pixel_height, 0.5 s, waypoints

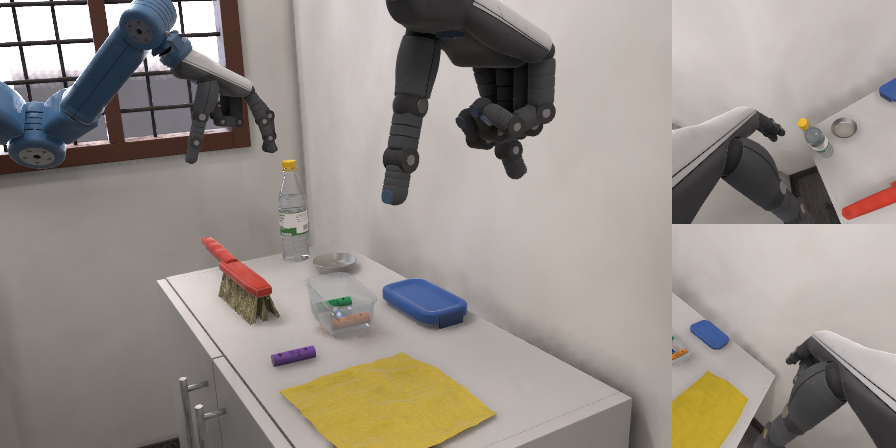R 116 127 606, 0 100 0, 84 0 54, 97, tips 21 -16 175, 22 143 178, 8 63 115, -15 57 104, -30 53 107. L -214 185 1226, 0 100 0, -84 0 -54, 136, tips 21 16 175, 34 -148 177, 9 -149 178, -14 -57 94, -30 -56 85. Camera 417, -2 27 96, 100 6 0

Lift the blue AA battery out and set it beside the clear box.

R452178283500495498492t500507501i500494500m500499491r501500490l501502478 L231147235500506500494t500493502i500510501m500507500r500500500l500500500
